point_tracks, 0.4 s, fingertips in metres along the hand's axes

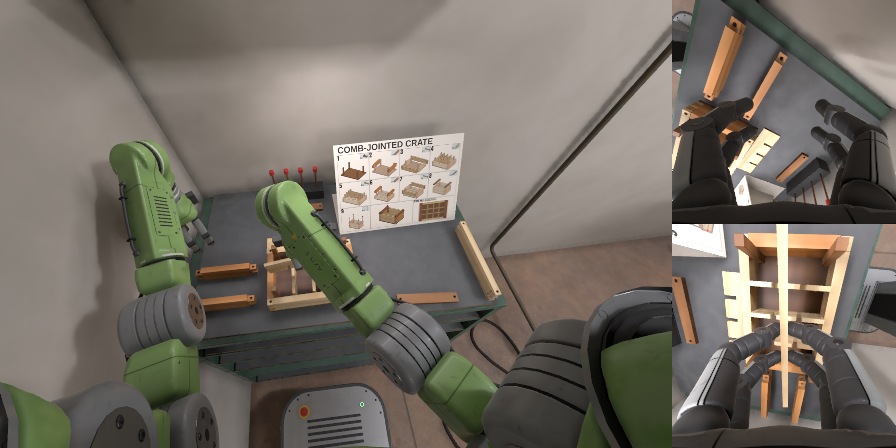R -79 83 706, 7 46 89, 23 85 -46, 2, tips 19 -8 147, 18 10 147, -18 9 146, -18 -9 146. L -373 28 724, 1 58 81, -63 -63 46, 68, tips 18 42 146, 18 -42 146, -18 -42 146, -18 42 146. Base. Head -6 54. Camera 797, 0 -59 -81
0: (295.8, 235.4, 0.600)
1: (304.0, 250.8, 0.711)
2: (305.5, 258.4, 0.701)
3 thumb: (0.019, -0.008, 0.147)
4 index: (0.018, 0.010, 0.147)
5 middle: (-0.018, 0.009, 0.146)
6 ring: (-0.018, -0.009, 0.146)
10: (174.1, 205.1, 0.626)
11: (190.2, 223.2, 0.744)
12: (203.0, 244.5, 0.703)
13 thumb: (0.018, 0.042, 0.146)
14 index: (0.018, -0.042, 0.146)
15 middle: (-0.018, -0.042, 0.146)
16 ring: (-0.018, 0.042, 0.146)
base: (0.000, 0.000, 0.000)
head: (-0.106, 0.943)

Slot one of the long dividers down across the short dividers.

0: (302.5, 240.1, 0.621)
1: (308.5, 260.1, 0.725)
2: (309.2, 266.8, 0.714)
3 thumb: (0.019, 0.008, 0.138)
4 index: (0.018, -0.015, 0.134)
5 middle: (-0.018, -0.012, 0.135)
6 ring: (-0.018, 0.012, 0.135)
10: (174.4, 205.1, 0.627)
11: (189.7, 223.3, 0.744)
12: (202.5, 244.6, 0.704)
13 thumb: (0.018, 0.042, 0.147)
base: (0.000, 0.000, 0.001)
head: (-0.104, 0.943)
